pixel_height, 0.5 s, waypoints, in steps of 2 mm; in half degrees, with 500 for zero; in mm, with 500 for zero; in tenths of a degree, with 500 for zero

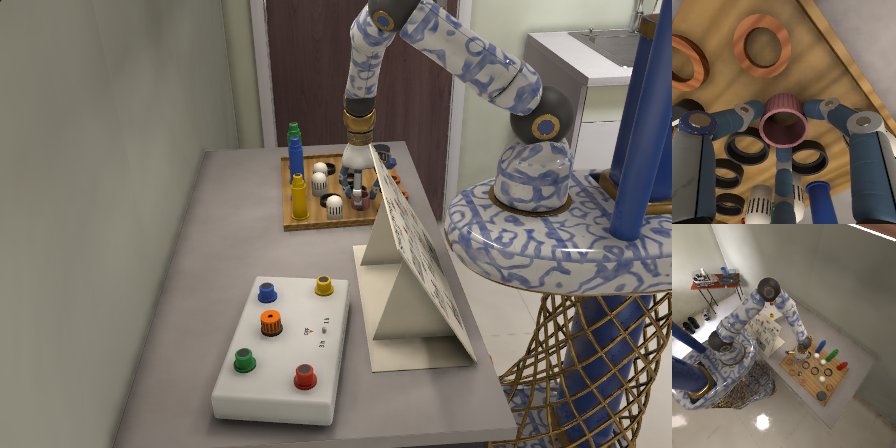R 39 717 1330, 0 100 0, -93 0 -36, 45, tips 0 -30 147, 26 15 147, -27 15 147. Base. Camera 1552, -2 51 86, 100 3 0

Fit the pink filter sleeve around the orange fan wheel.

R360195418500500500481t500510497i487492495m513493495 B500499500
